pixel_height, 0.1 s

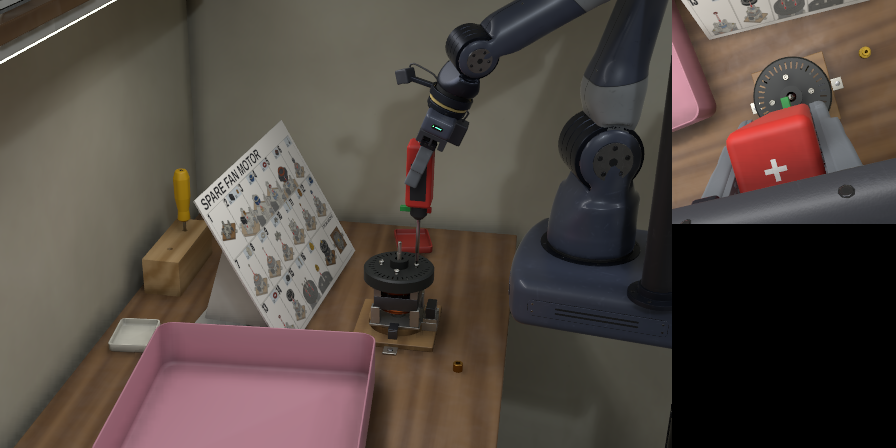R 129 623 1592, -36 93 8, 21 0 98, 42. Base. Camera 912, 0 41 91, 100 0 0

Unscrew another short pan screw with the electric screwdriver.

R415170294500500499490
